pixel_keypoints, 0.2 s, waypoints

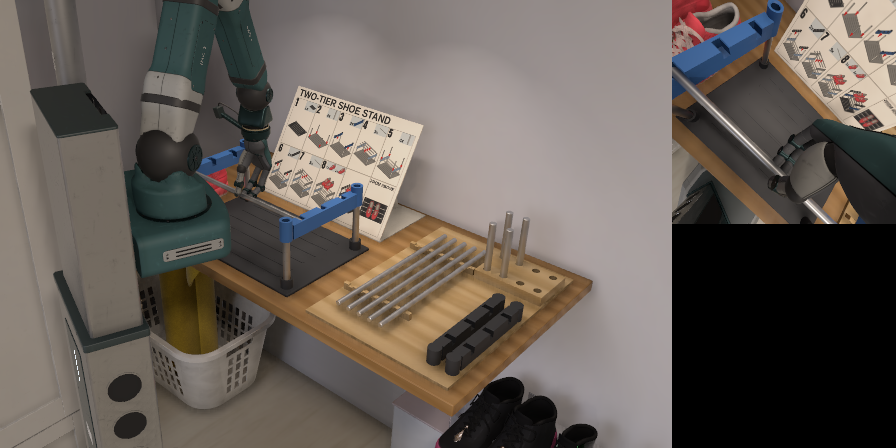R -214 -71 1734, -40 92 -2, 50 24 83, 12, tips 15 32 124, 23 60 125, 6 59 126. Base. Camera 929, 2 -88 -48

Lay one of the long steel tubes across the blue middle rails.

R427381500401448498412456501t500498500i500503500m500504500 B500500500
